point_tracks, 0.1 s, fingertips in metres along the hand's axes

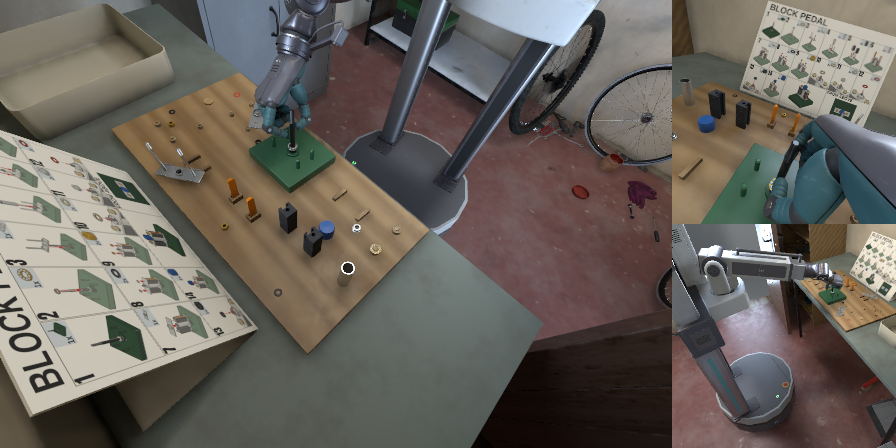R -85 -174 595, 17 72 67, -71 56 -42, 7, tips 17 29 104, 18 66 105, 7 35 83, -9 31 75, -18 32 66. Base. Camera 1325, 11 -49 -86
0: (272.7, 69.1, 0.515)
1: (296.7, 131.3, 0.601)
2: (286.0, 137.3, 0.590)
3 thumb: (0.017, 0.029, 0.104)
4 index: (0.018, 0.066, 0.105)
5 middle: (0.007, 0.035, 0.083)
6 ring: (-0.009, 0.031, 0.075)
7 little: (-0.018, 0.032, 0.066)
base: (0.000, 0.000, 0.000)

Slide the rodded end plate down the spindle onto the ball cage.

0: (271.4, 48.4, 0.484)
1: (297.0, 117.0, 0.570)
2: (285.7, 123.1, 0.558)
4 index: (0.018, 0.065, 0.105)
5 middle: (0.007, 0.035, 0.085)
6 ring: (-0.008, 0.031, 0.077)
7 little: (-0.018, 0.033, 0.069)
